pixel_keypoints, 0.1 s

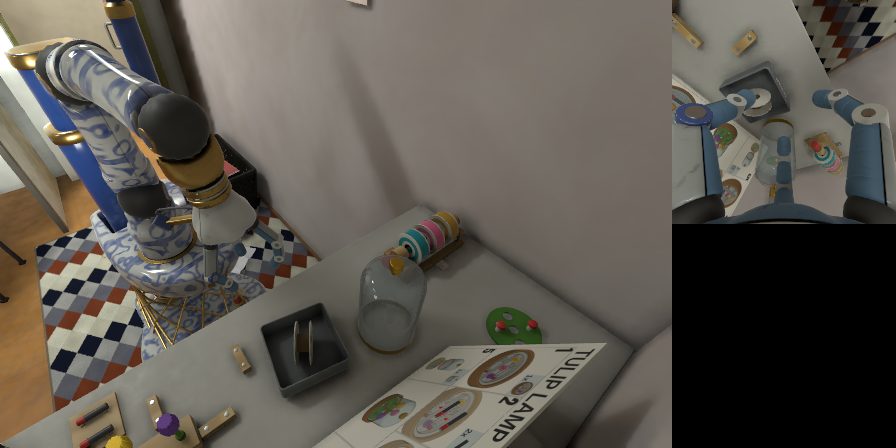R -146 68 557, 16 72 68, 47 -66 59, 69, tips 0 -43 147, 37 21 146, -37 21 146. Camera 611, -1 -73 -69

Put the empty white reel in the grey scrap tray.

done
